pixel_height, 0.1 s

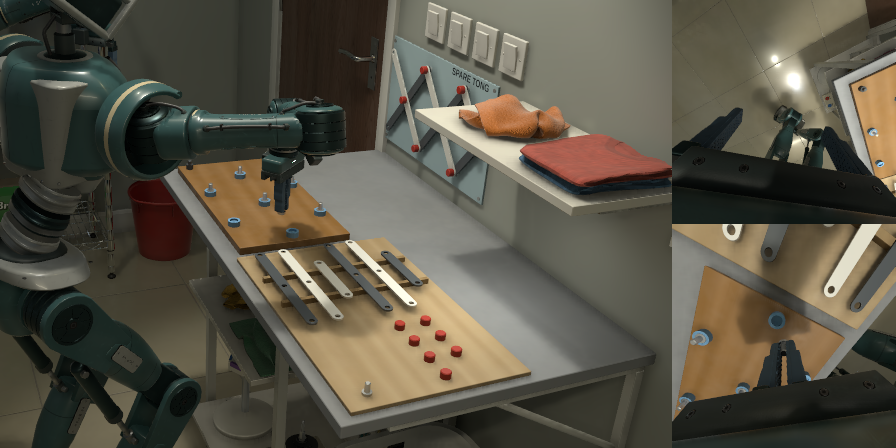R -65 775 1762, 0 100 -1, -43 0 -90, 8. L -561 609 2118, 0 100 0, 96 0 -27, 110. Base. Camera 862, 3 42 91, 100 -7 0

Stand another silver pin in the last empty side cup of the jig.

R258200087501493501492 L089071253 B500500500
